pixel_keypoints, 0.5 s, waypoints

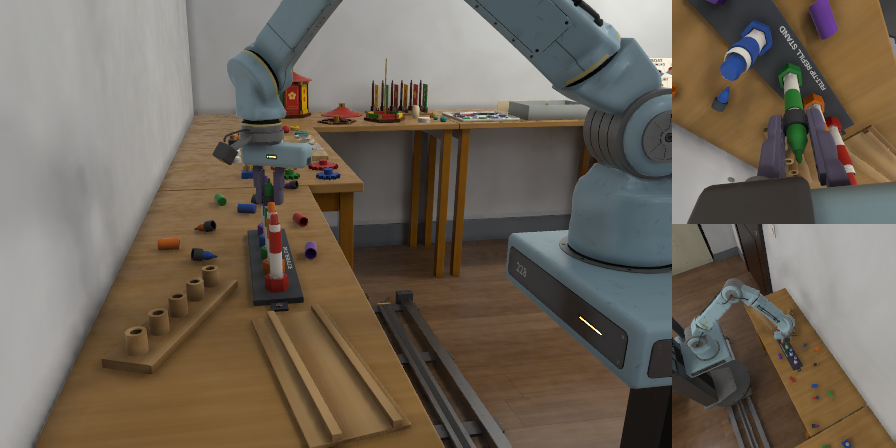R -117 -46 941, 0 95 30, 96 9 -27, 20. Base. Camera 361, 0 -95 -30

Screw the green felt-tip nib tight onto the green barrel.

R430348508432456511434460503 B500500500
